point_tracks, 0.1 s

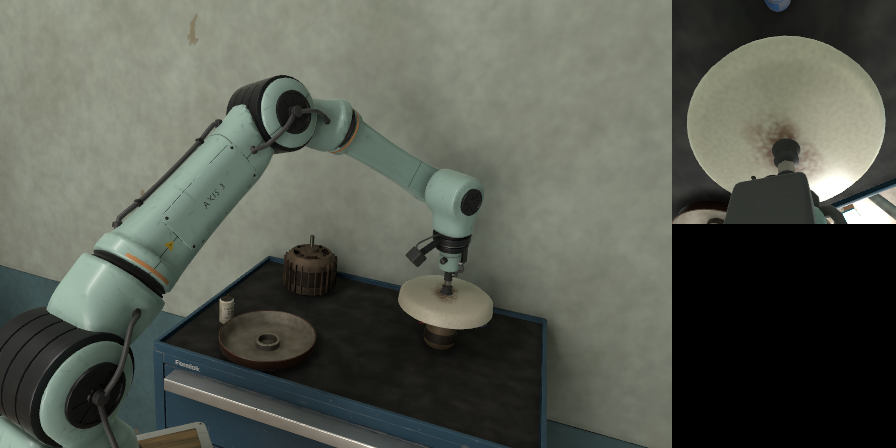R 213 130 1042, 1 91 41, 77 26 -59, 0. Camera 567, 8 -94 -34
0: (451.0, 234.6, 0.992)
1: (441.5, 289.3, 1.048)
2: (450.8, 292.8, 1.036)

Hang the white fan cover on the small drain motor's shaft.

0: (450.5, 241.3, 0.998)
1: (440.5, 295.4, 1.053)
2: (449.7, 299.0, 1.041)
